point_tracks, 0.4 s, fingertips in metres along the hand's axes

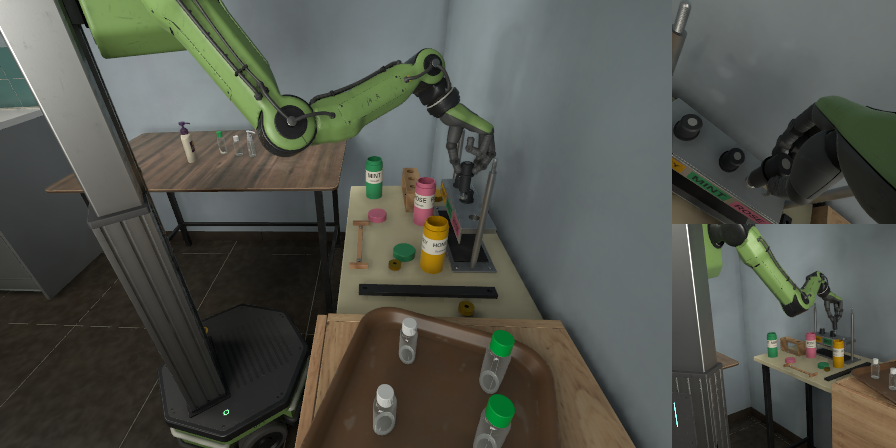R 283 -123 722, 8 91 41, 99 -4 -10, 18, tips 15 29 124, 25 64 126, 6 61 125, -10 42 56. Base. Camera 1292, -6 -84 -55
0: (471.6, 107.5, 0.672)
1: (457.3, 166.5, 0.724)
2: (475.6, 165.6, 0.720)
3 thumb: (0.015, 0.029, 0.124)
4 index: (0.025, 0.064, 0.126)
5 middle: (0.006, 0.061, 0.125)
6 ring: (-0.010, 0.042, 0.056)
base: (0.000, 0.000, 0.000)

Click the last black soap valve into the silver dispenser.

0: (487.8, 123.5, 0.646)
1: (474.3, 183.3, 0.697)
2: (486.3, 183.3, 0.692)
3 thumb: (0.018, 0.046, 0.119)
4 index: (0.022, 0.052, 0.123)
5 middle: (0.006, 0.055, 0.122)
6 ring: (-0.010, 0.041, 0.057)
